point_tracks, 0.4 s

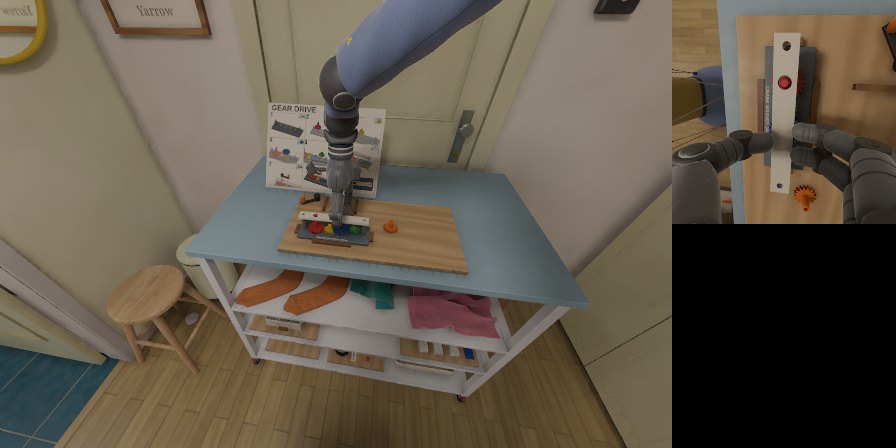R 11 -18 702, 0 82 58, 17 -57 81, 19, tips 0 -23 159, 15 18 160, -15 18 160. Base. Camera 526, 0 -75 -66
0: (339.3, 177.1, 0.633)
1: (337.6, 220.6, 0.687)
2: (339.9, 213.0, 0.718)
3: (0.000, -0.023, 0.159)
4: (0.015, 0.018, 0.160)
5: (-0.015, 0.018, 0.160)
base: (0.000, 0.000, 0.000)

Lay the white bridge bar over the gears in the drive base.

0: (339.2, 180.8, 0.640)
1: (337.9, 222.1, 0.699)
2: (339.3, 217.4, 0.719)
3: (0.000, -0.016, 0.156)
4: (0.015, 0.013, 0.158)
5: (-0.015, 0.014, 0.158)
